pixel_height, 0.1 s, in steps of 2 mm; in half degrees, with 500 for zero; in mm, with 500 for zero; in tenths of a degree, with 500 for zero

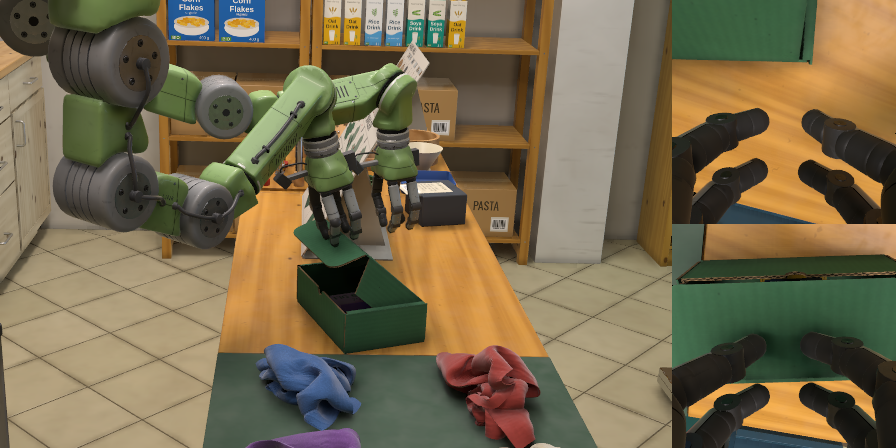R 26 572 1620, 22 97 9, -37 -1 93, 20, tips 18 -18 146, 18 18 147, -18 17 146, -18 -18 147. L 134 603 1779, 9 99 4, -37 0 93, 19, tips 18 18 147, 18 -17 146, -18 -18 147, -18 18 146. Base. Camera 1592, 1 33 95, 100 -3 0

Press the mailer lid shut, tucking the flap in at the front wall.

R336231510499496499501t500500500i500499500m500500500r500500500 L390219495500497500501i500501500m500500500r500500500 B503510487
